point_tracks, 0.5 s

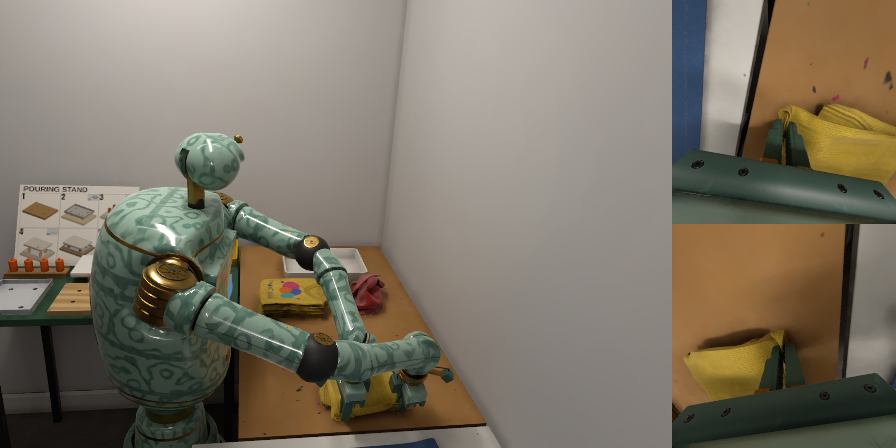R 161 450 1325, -14 78 61, 22 62 -75, 6. L 21 456 1282, -12 89 44, -21 -45 86, 7. Base. Camera 878, 7 -94 -34
0: (410.4, 374.4, 1.252)
1: (398.1, 399.5, 1.335)
2: (401.4, 408.5, 1.315)
10: (350.3, 374.3, 1.230)
11: (342.6, 408.3, 1.294)
12: (345.1, 416.7, 1.271)
base: (0.000, 0.000, 0.000)

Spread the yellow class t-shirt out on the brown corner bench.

0: (410.3, 373.8, 1.253)
1: (398.3, 399.9, 1.333)
2: (400.8, 407.0, 1.318)
10: (351.0, 373.6, 1.230)
11: (343.1, 408.7, 1.292)
12: (345.0, 415.1, 1.274)
